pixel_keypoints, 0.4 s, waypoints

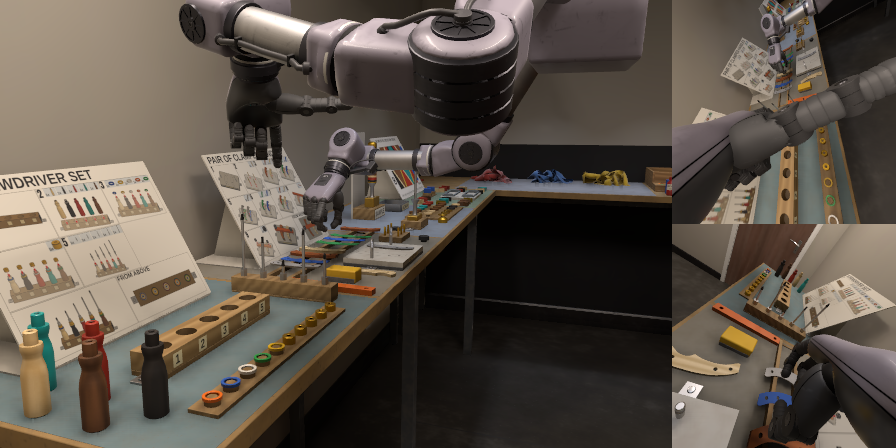R -20 17 1381, 1 98 18, -59 15 -80, 17, tips 16 24 108, 23 69 110, 5 43 74, -11 40 66, -27 38 59. L -93 -72 820, 3 100 1, 13 0 -99, 76, tips 122 -1 32, 30 -143 97, 5 -40 64, -11 -38 59, -27 -36 55. Base. Camera 1196, 0 -98 -18

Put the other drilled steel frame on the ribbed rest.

R546431565550499565541503562t500500500i500500500m500500500r500501499l500500500 L430296500434418503433427498t500500500i500500500m500500501r500501500l500501501
